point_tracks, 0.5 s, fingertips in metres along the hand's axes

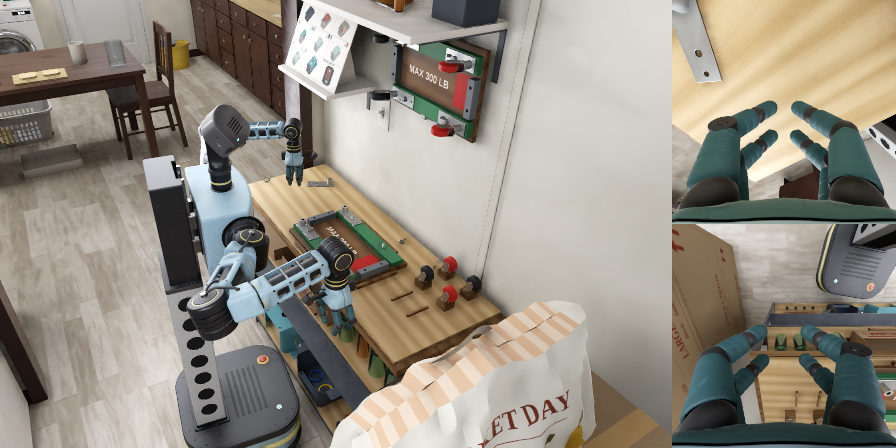R 0 252 1342, 0 82 57, -51 -49 71, 33, tips 19 -25 131, 19 25 131, -19 25 131, -19 -25 131. L -162 -173 2079, 0 83 56, -11 56 -82, 14, tips 19 15 131, 19 -15 131, -19 -15 131, -19 15 131. Base. Camera 1129, 1 -82 -57
0: (334.9, 286.1, 1.274)
1: (340.2, 327.9, 1.323)
2: (329.6, 314.9, 1.361)
3 thumb: (0.019, -0.025, 0.131)
4 index: (0.019, 0.025, 0.131)
5 middle: (-0.019, 0.025, 0.131)
6 ring: (-0.019, -0.025, 0.131)
10: (293.0, 152.2, 2.012)
11: (293.6, 181.6, 2.065)
12: (295.1, 177.5, 2.093)
13 thumb: (0.019, 0.015, 0.131)
14 index: (0.019, -0.015, 0.131)
15 middle: (-0.019, -0.015, 0.131)
16 ring: (-0.019, 0.015, 0.131)
base: (0.000, 0.000, 0.000)

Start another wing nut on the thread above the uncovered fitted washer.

0: (334.7, 286.0, 1.274)
1: (340.1, 327.9, 1.323)
2: (329.5, 314.9, 1.361)
10: (264.7, 142.0, 2.119)
11: (265.6, 170.1, 2.174)
12: (267.9, 166.2, 2.201)
13 thumb: (0.019, 0.016, 0.131)
